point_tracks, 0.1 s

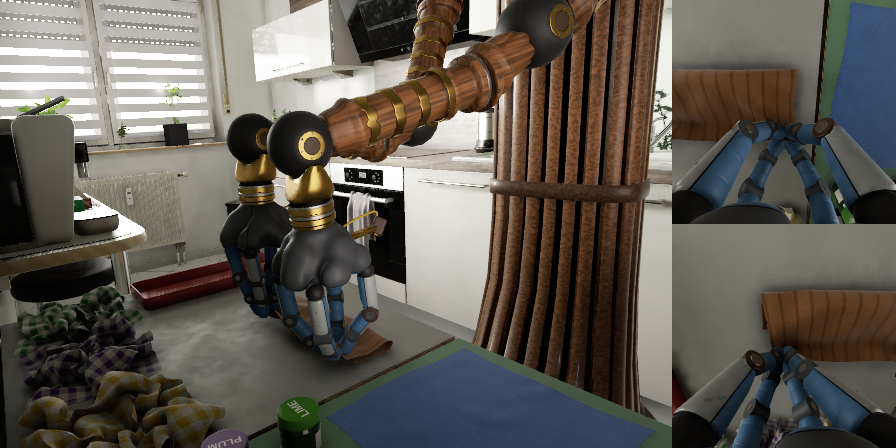R -122 138 801, 5 98 21, -14 22 -97, 1, tips 0 -10 182, 10 -1 184, -2 10 184, -12 1 183. L -1 170 643, 15 95 27, 98 -11 -17, 4, tips 0 12 176, 10 2 175, -1 -11 176, -12 -1 176. Base. Camera 1100, -5 -97 -22
0: (259.5, 235.3, 0.775)
1: (266.8, 299.6, 0.811)
2: (263.3, 304.2, 0.790)
3: (0.000, -0.010, 0.182)
4: (0.010, -0.001, 0.184)
5: (-0.002, 0.010, 0.184)
6: (-0.012, 0.001, 0.183)
10: (320.3, 265.0, 0.610)
11: (342.4, 343.4, 0.641)
12: (325.8, 344.5, 0.645)
13: (0.000, 0.012, 0.176)
14: (0.010, 0.002, 0.175)
15: (-0.001, -0.011, 0.176)
16: (-0.012, -0.001, 0.176)
base: (0.000, 0.000, 0.000)

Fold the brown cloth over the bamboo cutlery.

0: (259.4, 236.9, 0.776)
1: (265.7, 301.6, 0.810)
2: (262.3, 305.8, 0.790)
3: (0.000, 0.009, 0.170)
4: (-0.019, 0.000, 0.169)
5: (0.000, -0.019, 0.168)
6: (0.015, 0.000, 0.167)
10: (319.6, 266.1, 0.609)
11: (339.2, 345.1, 0.640)
12: (325.3, 345.8, 0.643)
13: (0.000, 0.006, 0.172)
14: (0.000, 0.000, 0.169)
15: (0.000, 0.001, 0.169)
16: (-0.001, 0.000, 0.169)
